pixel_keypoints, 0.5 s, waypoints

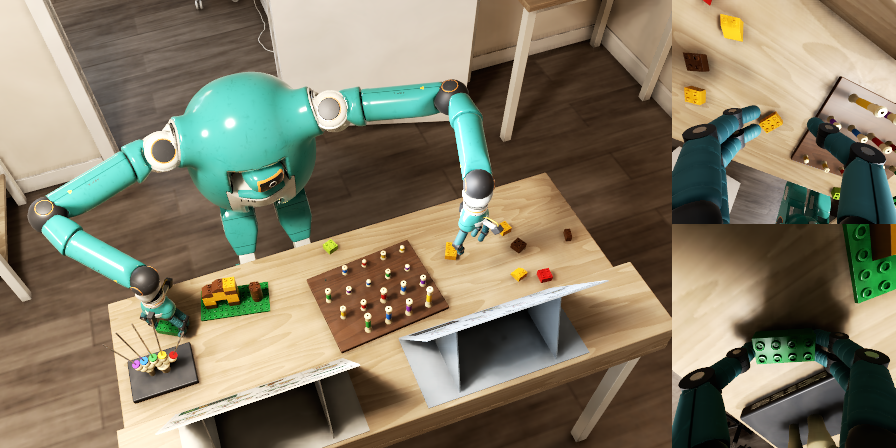R -455 281 1817, 5 61 79, 98 14 -17, 57, tips 0 -37 145, 12 37 146, -12 38 146. L 354 49 1769, 6 61 79, -72 58 -39, 52, tips 0 35 146, 12 -34 147, -12 -34 147. Base. Camera 2362, -6 -61 -79

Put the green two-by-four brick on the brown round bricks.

R325590470328620473347633470t500528492i500476495m500476495 L636484500622539499641513501t500500500i500500500m500500500 B500500500
